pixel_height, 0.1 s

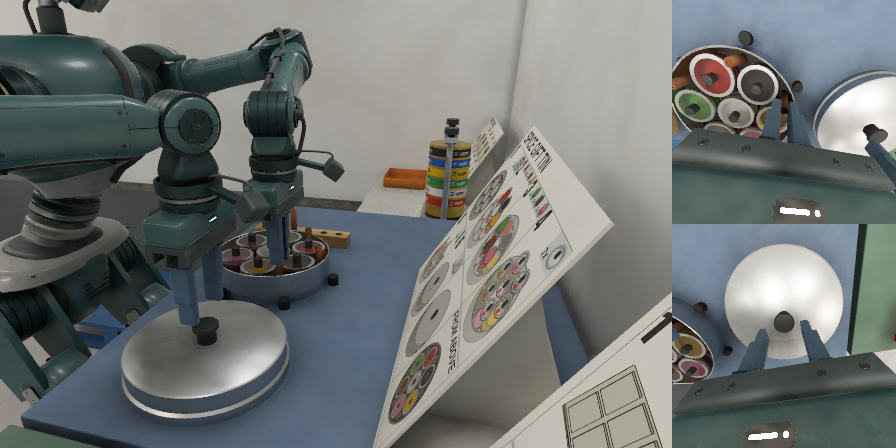R -158 275 454, -1 100 0, -25 0 -97, 45. L -86 286 612, 1 100 0, -27 0 -96, 10. Base. Camera 365, 0 36 93, 100 0 0

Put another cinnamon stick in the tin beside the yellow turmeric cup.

R201301091500500500500 L279258071500500500490 B500500500
